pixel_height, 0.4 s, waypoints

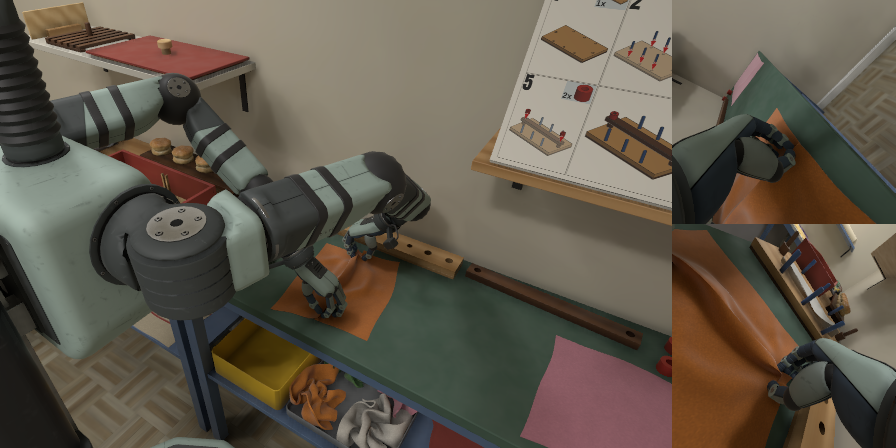R 69 683 829, 0 100 1, -89 0 47, 18, tips 14 29 102, 17 56 104, 3 63 104, -11 65 102. L -21 682 651, 1 100 -1, -89 1 45, 8, tips 14 -39 98, 17 -51 103, 3 -69 104, -11 -60 102. Base. Camera 694, 1 58 81, 100 -2 0

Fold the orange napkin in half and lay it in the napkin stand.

R359257007500501501482t501513496i500485497m500488499r500487500 L317311007500500502492t501492497i500510498m501513499r500506500 B500500500
